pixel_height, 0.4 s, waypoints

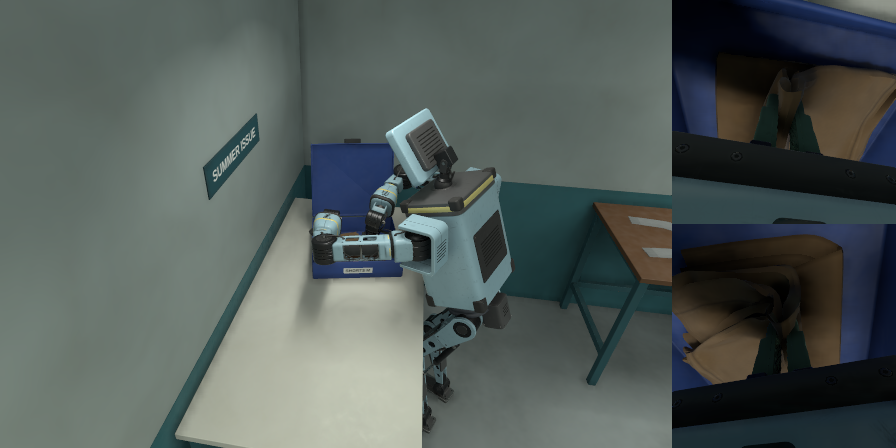R 163 1220 1622, -5 98 19, 4 19 -98, 8. L -19 1219 1633, -2 98 19, 2 -19 98, 13. Base. Camera 1292, 0 55 84, 100 -1 0

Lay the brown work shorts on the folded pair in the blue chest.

R369251070500500500497 L330249070499500500495 B500500500
